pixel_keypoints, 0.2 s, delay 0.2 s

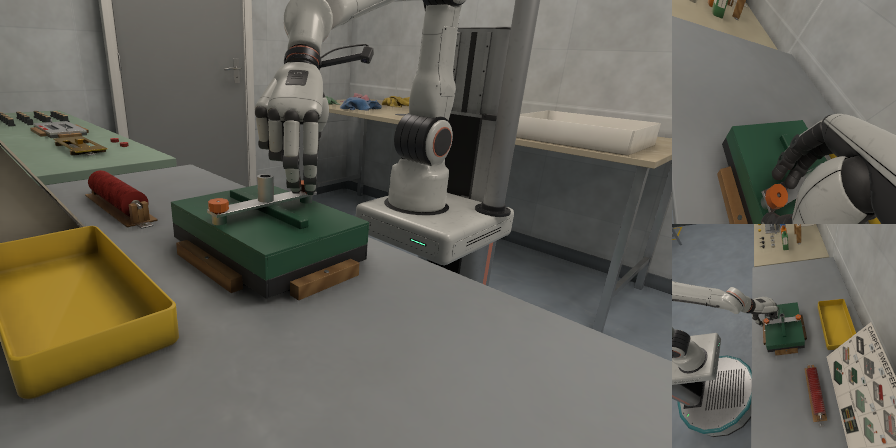R -52 -81 795, -2 93 36, -12 35 -93, 42, tips 21 35 177, 34 98 178, 9 98 178, -14 59 91, -31 56 80. Camera 1145, 4 -93 -35

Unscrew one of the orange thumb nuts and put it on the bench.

R470324500480423499459434501t500500500i500500500m500499500r500499502l501500503
